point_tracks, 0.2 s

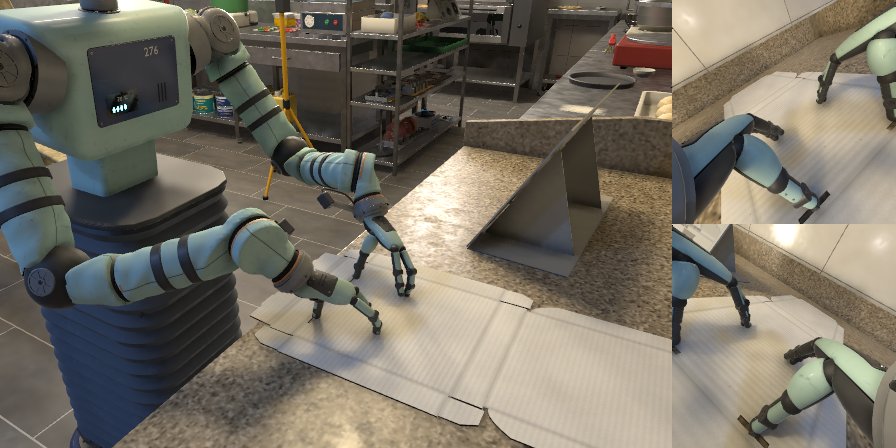R 15 147 819, 19 70 68, 93 9 -35, 81, tips 13 -9 104, 18 89 104, 3 91 105. L 75 100 910, -16 97 16, -76 -22 62, 81, tips 14 9 103, 18 -89 104, 4 -91 105. Base. Camera 516, -1 -89 -45
0: (329.0, 267.5, 0.737)
1: (314.7, 312.6, 0.836)
2: (375.3, 322.5, 0.801)
3: (0.013, -0.009, 0.104)
4: (0.018, 0.089, 0.104)
5: (0.003, 0.091, 0.105)
10: (390.6, 213.1, 0.891)
11: (355.6, 272.7, 0.941)
12: (402.6, 289.6, 0.879)
13: (0.014, 0.009, 0.103)
14: (0.018, -0.089, 0.104)
15: (0.004, -0.091, 0.105)
base: (0.000, 0.000, 0.000)

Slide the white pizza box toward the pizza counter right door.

0: (308.8, 264.1, 0.754)
1: (296.8, 308.5, 0.854)
2: (355.4, 318.2, 0.819)
3: (0.012, -0.011, 0.103)
5: (0.002, 0.088, 0.105)
10: (372.8, 211.8, 0.909)
11: (339.5, 270.5, 0.958)
12: (384.4, 286.9, 0.896)
13: (0.010, 0.012, 0.103)
15: (0.003, -0.089, 0.105)
